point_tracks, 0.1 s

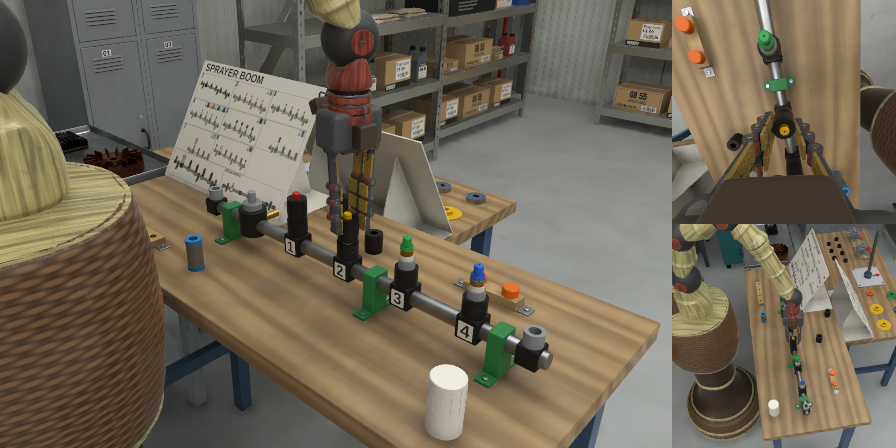R 19 -9 973, 0 90 44, -79 26 -55, 32. Base. Camera 558, 0 -90 -43
0: (347.8, 145.1, 0.921)
1: (359.5, 213.1, 0.987)
2: (334.1, 221.5, 0.959)
base: (0.000, 0.000, 0.000)

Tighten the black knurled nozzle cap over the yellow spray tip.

0: (348.1, 145.3, 0.921)
1: (353.4, 217.1, 0.974)
2: (341.0, 217.8, 0.972)
